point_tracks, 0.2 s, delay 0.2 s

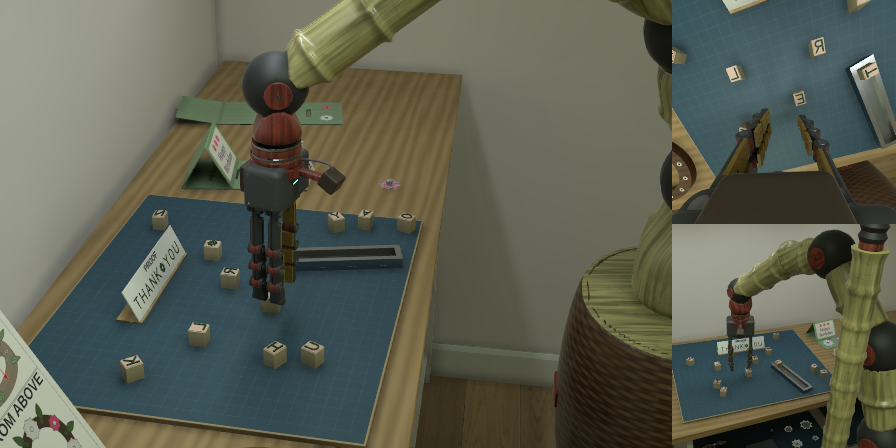R -78 73 1408, -1 88 48, 42 -43 80, 44. Base. Camera 811, 1 -88 -47
0: (276.4, 197.8, 1.351)
1: (266.5, 288.1, 1.382)
2: (288.5, 265.7, 1.434)
base: (0.000, 0.000, 0.000)

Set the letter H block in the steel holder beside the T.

0: (273.9, 233.4, 1.281)
1: (257.8, 325.8, 1.315)
2: (291.6, 305.0, 1.360)
